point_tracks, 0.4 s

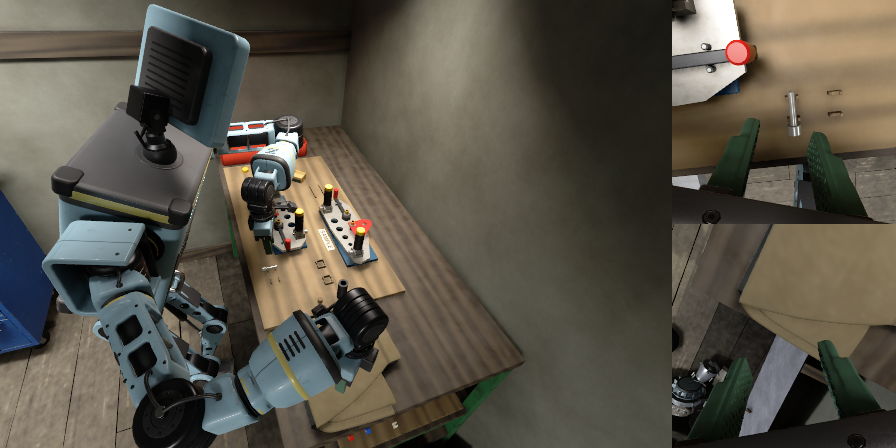R 23 305 712, -8 74 67, 45 -57 69, 52. L -205 65 1076, 2 74 68, 3 67 -74, 38. Base. Camera 903, 9 -74 -67
0: (353.2, 342.3, 0.632)
1: (338.4, 388.1, 0.687)
2: (353.5, 357.4, 0.737)
10: (262.4, 214.8, 0.995)
11: (267.6, 251.0, 1.055)
12: (269.6, 237.4, 1.098)
base: (0.000, 0.000, 0.000)

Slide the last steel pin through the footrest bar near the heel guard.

0: (353.2, 342.2, 0.632)
1: (338.4, 388.1, 0.688)
2: (353.5, 357.4, 0.738)
10: (256.4, 229.7, 1.004)
11: (266.4, 263.2, 1.069)
12: (262.4, 249.8, 1.108)
